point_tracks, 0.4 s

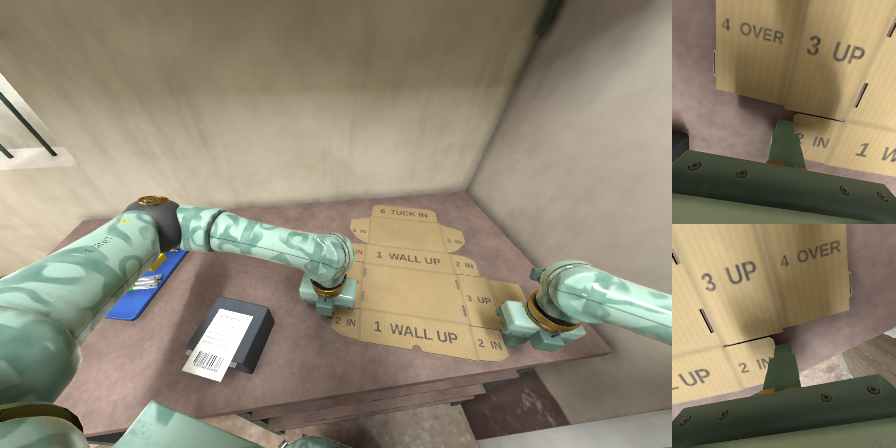R 375 251 482, 2 73 69, 99 10 -14, 0. L -16 209 529, -1 73 68, 98 13 -12, 0. Base. Head 15 43. Camera 1376, 0 -73 -68
0: (543.7, 314.8, 0.400)
1: (504.4, 339.0, 0.483)
2: (514.5, 340.6, 0.481)
10: (327.6, 283.3, 0.448)
11: (332.5, 312.1, 0.528)
12: (324.2, 310.6, 0.530)
base: (0.000, 0.000, 0.000)
head: (0.270, 0.751)

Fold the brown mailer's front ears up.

0: (500.9, 316.4, 0.397)
1: (467.6, 340.0, 0.481)
2: (477.6, 342.5, 0.478)
10: (295.5, 271.8, 0.467)
11: (305.4, 301.5, 0.546)
12: (297.7, 299.6, 0.550)
